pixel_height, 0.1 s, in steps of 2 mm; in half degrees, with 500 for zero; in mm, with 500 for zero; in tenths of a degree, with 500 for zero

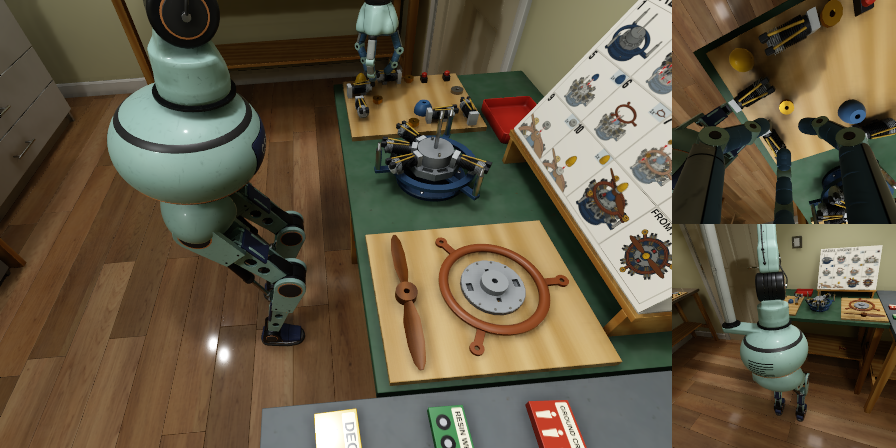R 79 439 891, 1 100 -3, 66 -3 -75, 39, tips 0 -27 146, 24 14 147, -24 14 147. Base. Camera 1342, -3 74 67, 100 4 0

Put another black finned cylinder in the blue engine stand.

R370068444503496501499t500500500i500500500m500500500 B500500500
